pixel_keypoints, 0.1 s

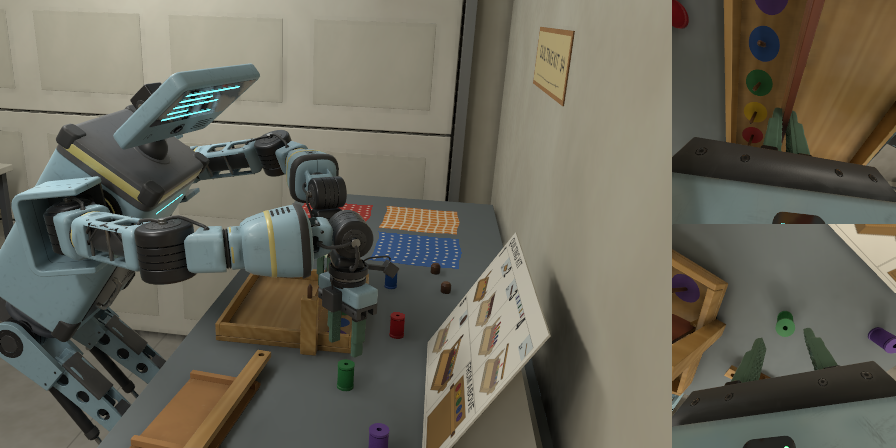R 17 215 1147, -3 95 32, 61 27 -75, 54. L -25 129 1444, -3 94 33, -99 -7 13, 7. Base. Camera 662, 3 -95 -32

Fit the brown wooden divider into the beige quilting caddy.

R511584500 L489510501484583500492584501
